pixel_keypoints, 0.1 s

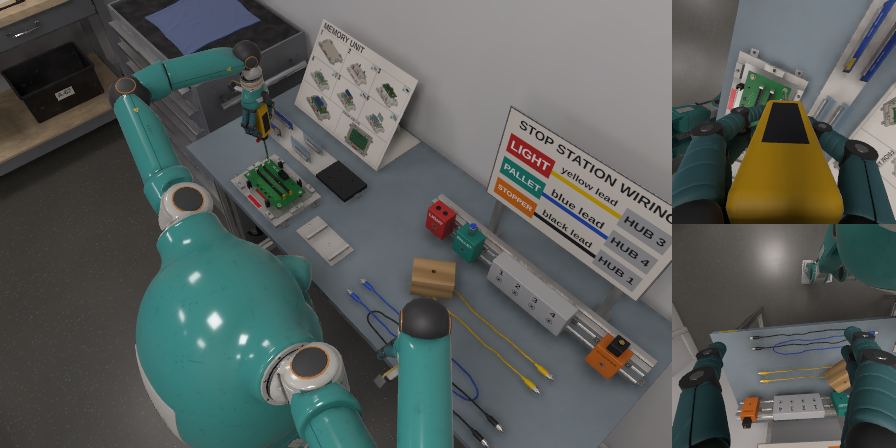R 136 278 926, 5 59 80, -61 -62 50, 126, tips 0 -75 146, 12 74 147, -12 74 147. L -213 -278 1497, 5 61 79, 50 -70 51, 35, tips 0 27 145, 12 -26 146, -12 -25 146. Base. Camera 1206, -4 -60 -80

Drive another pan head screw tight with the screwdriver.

R581693500i500500500m500500500 L418306504430350501421363506t500470488i500524492m500526490
